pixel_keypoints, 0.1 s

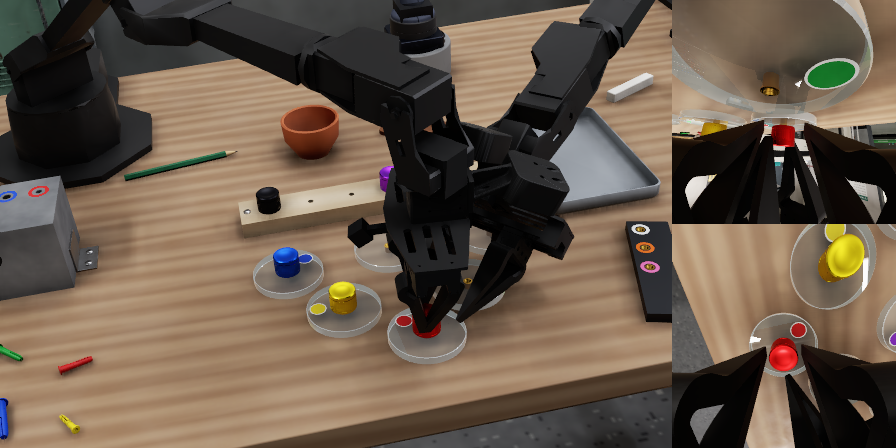R 78 74 761, 9 81 57, -6 -57 82, 32. L 99 69 784, -48 86 -15, 76 32 -57, 36. Camera 1258, -9 -81 -57

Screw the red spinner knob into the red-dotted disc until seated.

R584455500585647508591604493 L667442500
